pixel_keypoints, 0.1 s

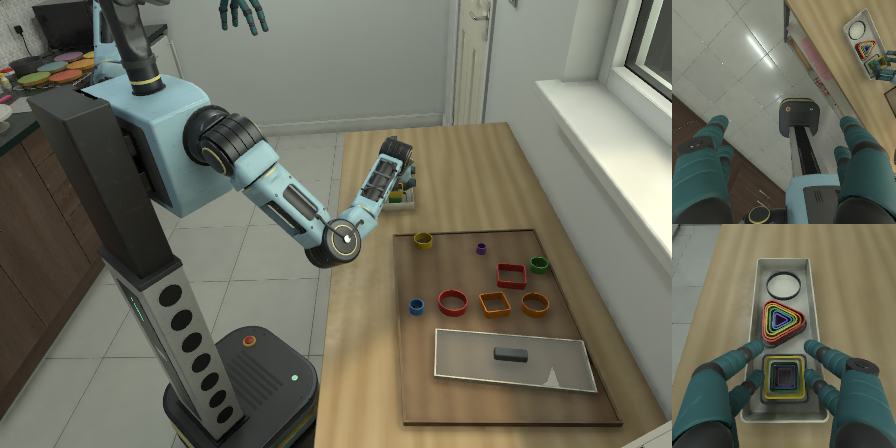R 169 -121 1312, 12 21 97, 99 -4 -11, 40, tips 19 -28 131, 19 28 131, -19 29 131, -19 -29 131. L -250 -539 1241, 10 79 60, 73 35 -59, 112, tips 19 66 131, 19 -66 131, -19 -66 131, -19 66 131. Base. Camera 775, -10 -79 -60

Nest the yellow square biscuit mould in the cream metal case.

R557419505546441505570439504t500500500i500500500m500495499r500504499 L398137500423208500394200500 B500500500
